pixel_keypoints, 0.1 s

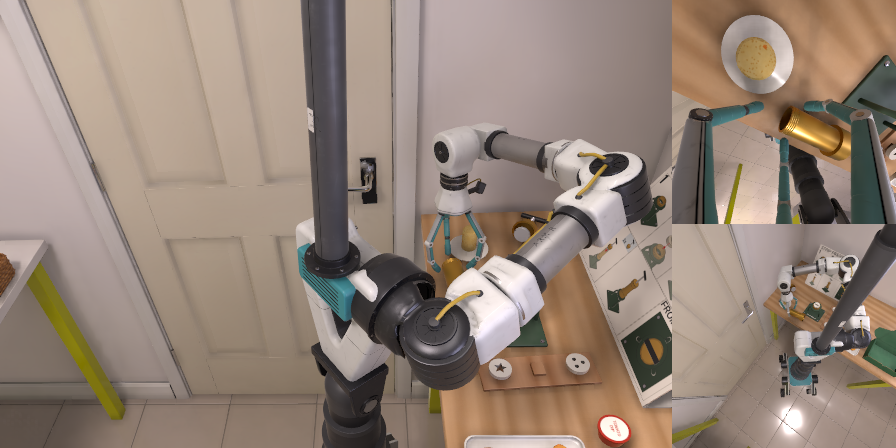R 274 88 1334, 8 86 51, 3 51 -86, 70, tips 0 -41 199, 36 20 199, -35 21 200. Base. Camera 985, -7 -76 -65

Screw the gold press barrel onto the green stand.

R615492503610541506618574501t500500500i500500500m500501500 B500500500
